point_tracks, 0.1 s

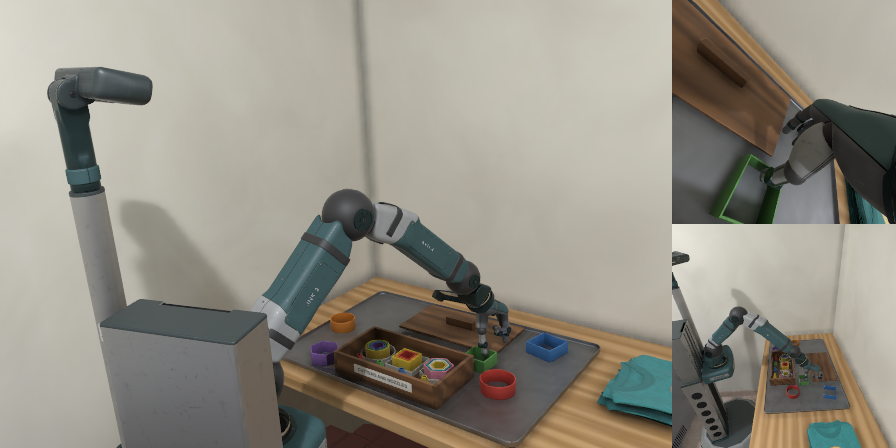R 380 286 1520, 13 96 23, 75 -25 61, 44, tips 15 7 124, 16 87 125, 7 43 74. Camera 780, -8 -95 -29
0: (490.4, 295.5, 1.492)
1: (486.0, 347.6, 1.501)
2: (502.2, 337.9, 1.539)
3: (0.015, 0.007, 0.124)
4: (0.016, 0.087, 0.125)
5: (0.007, 0.043, 0.074)

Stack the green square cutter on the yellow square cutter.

0: (491.1, 294.9, 1.493)
1: (486.8, 346.9, 1.502)
2: (503.0, 337.2, 1.541)
4: (0.016, 0.088, 0.125)
